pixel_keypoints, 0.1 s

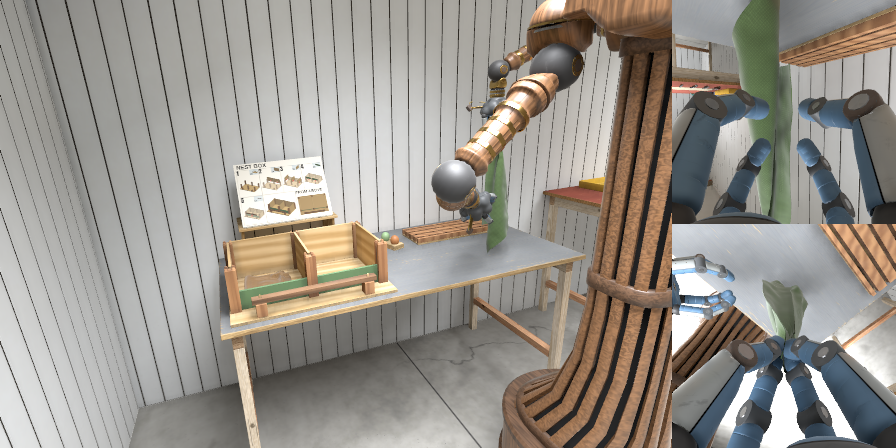R 680 -355 1595, 7 95 30, 95 -15 26, 2, tips 0 -11 181, 8 2 179, 1 11 184, -10 -3 184. L 610 -60 1564, 52 14 84, -71 62 34, 50, tips 0 35 179, 35 0 179, 0 -35 179, -35 0 179. Base. Camera 683, -7 -95 -30

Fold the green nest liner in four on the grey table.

R658332500655376501657375499t500537472i455498461m499443455r557503455 L637470500t500500500i500500500m500500500r500500500 B500500500
